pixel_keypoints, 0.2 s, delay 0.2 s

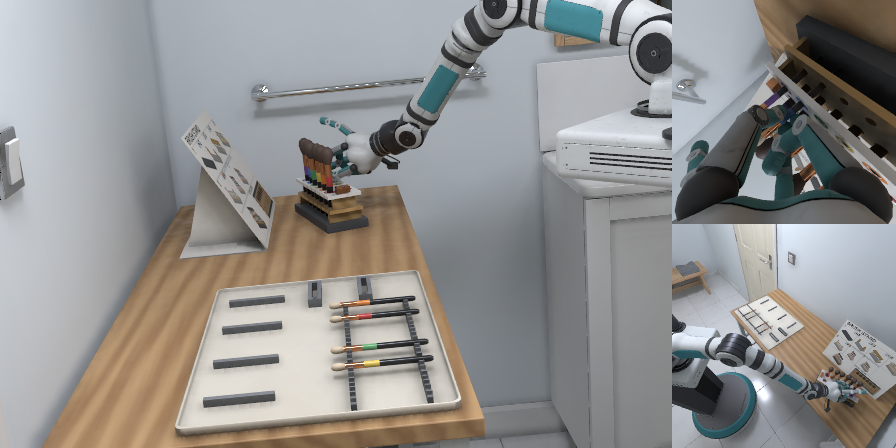R -15 -138 2259, -74 30 60, -54 26 -80, 11, tips 0 -8 148, -20 7 93, 10 13 148, -9 14 149, -109 -35 131. Base. Camera 571, -10 -96 -26

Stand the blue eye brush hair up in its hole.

R530388500497411501488416499t500497500i500500500m501501500r498500500l499500499 B500500500
